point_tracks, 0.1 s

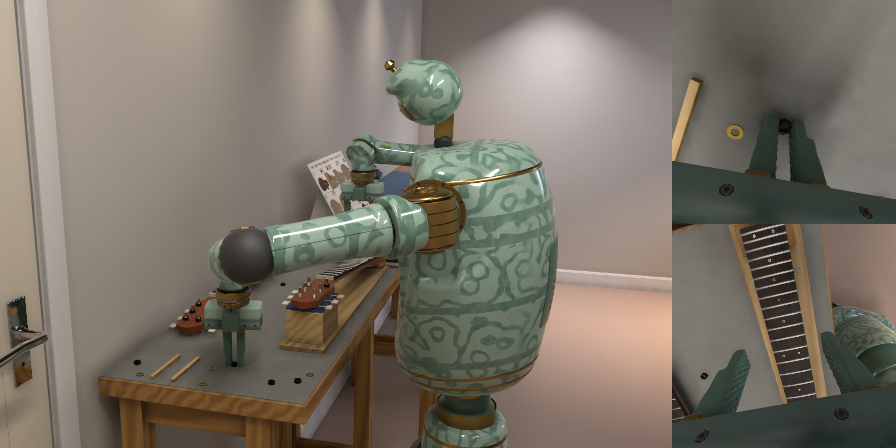R 73 3 2012, 0 98 22, 96 6 -26, 70. L -206 276 1470, -1 98 22, 100 1 -2, 12. Base. Camera 606, 1 -98 -22
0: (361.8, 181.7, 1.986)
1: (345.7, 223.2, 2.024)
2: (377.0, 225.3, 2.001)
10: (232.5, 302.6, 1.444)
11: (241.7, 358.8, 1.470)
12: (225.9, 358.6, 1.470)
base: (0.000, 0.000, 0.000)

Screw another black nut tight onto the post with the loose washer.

0: (361.7, 181.7, 1.986)
1: (345.6, 223.3, 2.024)
2: (376.9, 225.3, 2.001)
10: (232.5, 301.3, 1.443)
11: (238.6, 357.5, 1.469)
12: (228.8, 357.3, 1.470)
